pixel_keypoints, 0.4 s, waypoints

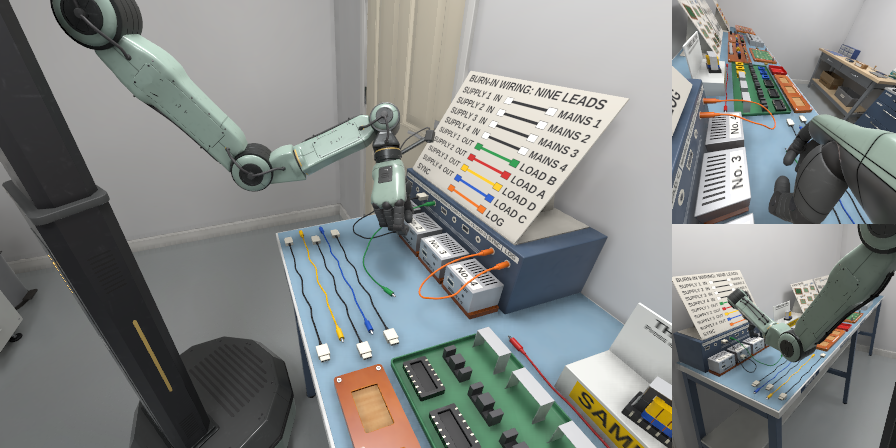R 172 8 785, 36 81 46, -37 58 -73, 9, tips 22 36 129, 23 76 131, 8 52 89, -14 48 80. Base. Camera 547, -4 -85 -53

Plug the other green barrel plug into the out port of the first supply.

R539499496557564466546574467t499500500i500500500m500500500r500500500 B500500500
